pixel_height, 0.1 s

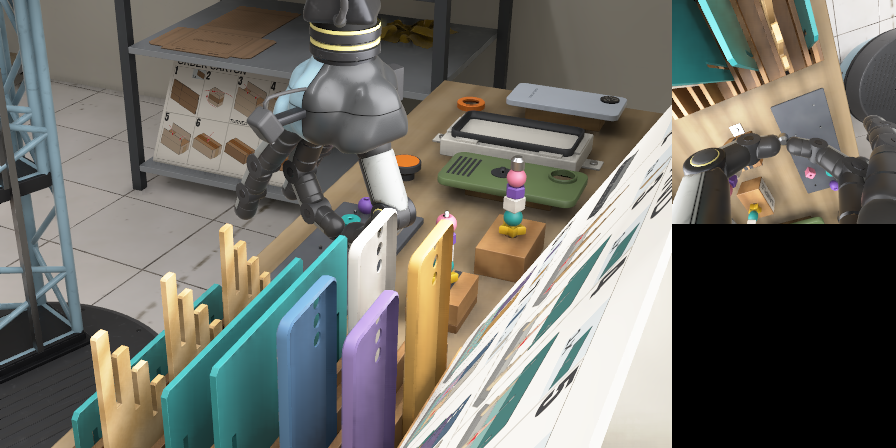R 7 460 848, 0 100 0, -66 0 75, 6, tips 0 -16 158, 30 108 169, 0 13 160, -30 110 168. Camera 531, 0 47 89, 100 0 0

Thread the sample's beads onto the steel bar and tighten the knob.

R372215096501464500494t500505498i500492505m500492496r500492505
